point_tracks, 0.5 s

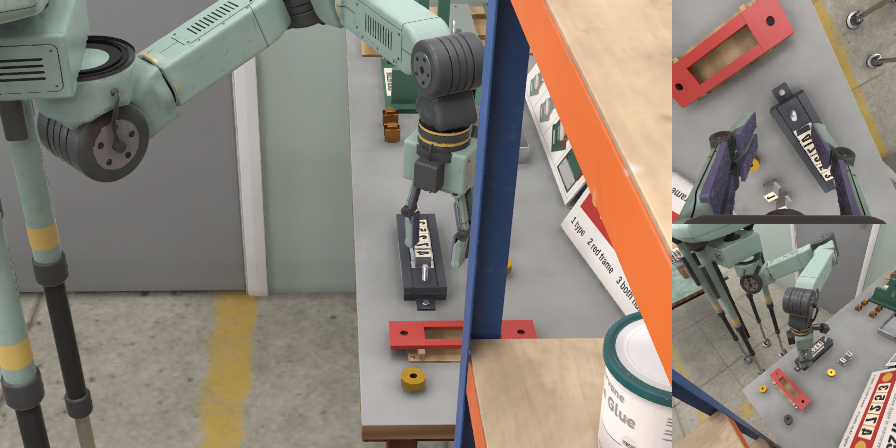R 130 22 1322, 0 84 54, -85 -28 44, 58. Camera 1601, -1 -84 -54
0: (441.6, 158.6, 1.256)
1: (464.0, 249.2, 1.305)
2: (409.2, 231.4, 1.339)

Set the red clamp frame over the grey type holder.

0: (466.9, 211.2, 1.185)
1: (467.8, 315.7, 1.216)
2: (453.1, 274.6, 1.286)
